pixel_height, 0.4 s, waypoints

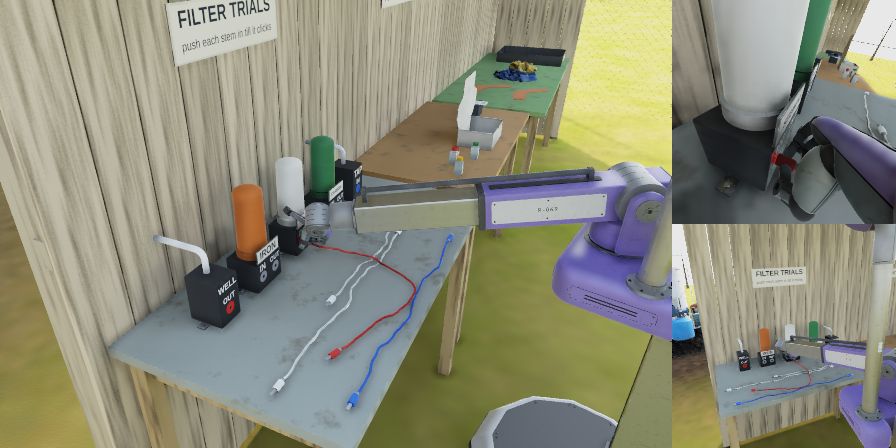R -103 804 1326, -42 89 19, 40 -1 91, 0, tips 15 38 103, 19 61 102, 7 32 70, -8 29 64, -17 31 56. Base. Camera 837, 0 48 88, 100 1 0

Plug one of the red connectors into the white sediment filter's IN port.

R305244032500491499501t507524480i506477481m500500500r500500499l501500501 B501500500
